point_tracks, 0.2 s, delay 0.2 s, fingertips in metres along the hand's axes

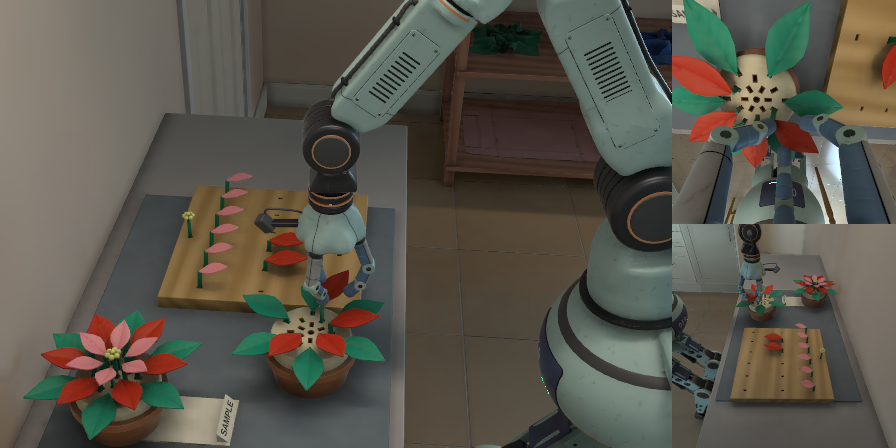R -8 91 1302, -1 80 60, 50 -51 70, 33, tips 0 -19 147, 24 15 147, -23 14 147. Base. Camera 976, 2 -81 -59
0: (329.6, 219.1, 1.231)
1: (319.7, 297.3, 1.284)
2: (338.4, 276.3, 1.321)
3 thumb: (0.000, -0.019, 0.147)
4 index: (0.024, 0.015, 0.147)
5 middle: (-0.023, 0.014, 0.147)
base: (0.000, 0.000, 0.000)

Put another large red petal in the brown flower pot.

0: (323.3, 228.9, 1.225)
1: (321.2, 299.6, 1.293)
2: (334.7, 282.7, 1.317)
3 thumb: (0.000, -0.020, 0.147)
4 index: (0.020, 0.014, 0.146)
5 middle: (-0.019, 0.013, 0.146)
